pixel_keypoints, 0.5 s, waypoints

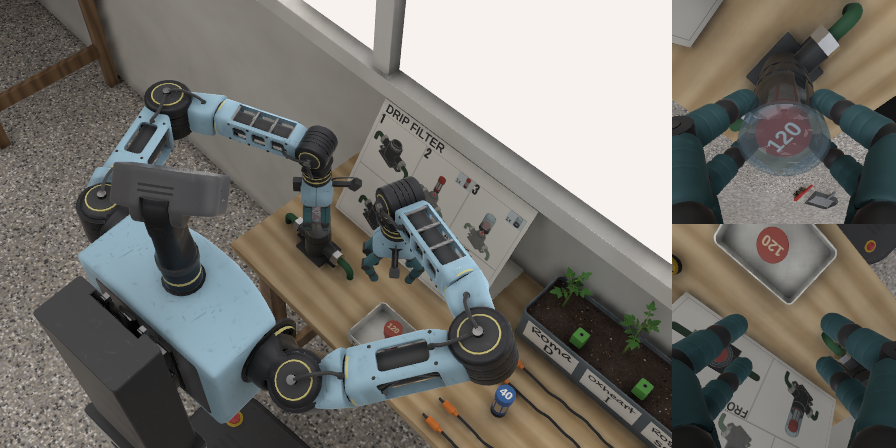R 109 87 1453, 0 58 81, -100 -7 4, 50, tips 18 -33 131, 19 33 131, -19 33 131, -19 -33 131. L -40 -18 1625, -1 58 82, -4 82 -57, 37, tips 20 26 130, 19 -27 131, -19 -27 131, -19 27 130. Base. Camera 1444, 0 -58 -82

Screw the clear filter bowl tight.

R559513500575568500536564500t500500500i500500500m500500500r500500500 L480434500472489507490481492t499476491i500539481m500538482r500461481 B500500500
